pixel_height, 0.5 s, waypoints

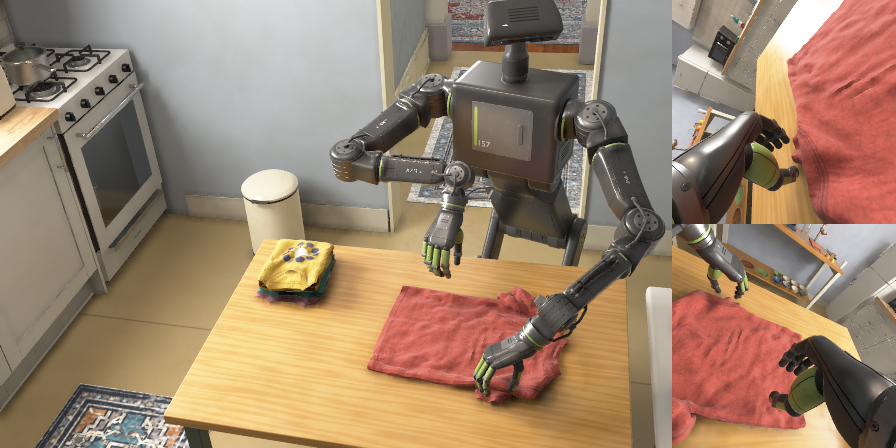R 174 1202 1532, 7 100 -5, -58 0 -82, 40, tips 15 19 124, 21 74 125, 4 75 125, -12 75 122, -28 77 109. L 241 1305 1231, -9 97 -22, 99 7 -11, 37, tips 15 -21 125, 21 -73 125, 4 -73 126, -13 -74 122, -27 -76 110. Base. Camera 1352, -5 56 82, 100 9 0

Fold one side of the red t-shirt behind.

R434268142505492509501t500500500i500500500m500500500r500500500l500500500 L497394018500500500500t500500500i500500501m500500500r500500500l500500500 B500500500
